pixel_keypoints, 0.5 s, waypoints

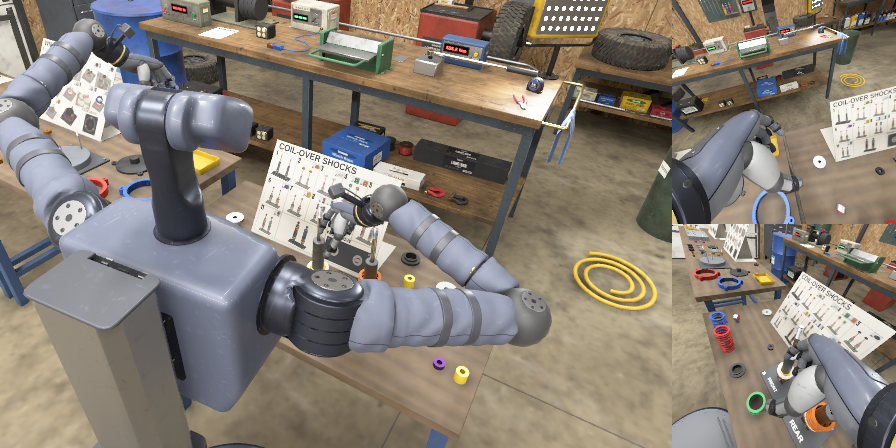R -26 38 1070, -49 75 45, -19 -59 78, 48, tips 15 4 124, 15 90 126, 6 44 74, -10 40 66, -21 40 59. L -462 -345 1267, 36 84 41, -40 53 -75, 47, tips 15 -4 124, 15 -89 125, 6 -43 74, -10 -40 66, -21 -39 59. Base. Camera 1687, 5 -80 -60

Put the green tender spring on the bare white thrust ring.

R488560595471627590462603578t499500500i501500500m500500500l500500500 L306244500320316498339302502t500501500i500500500m500500501r500500499l500500500 B500500500
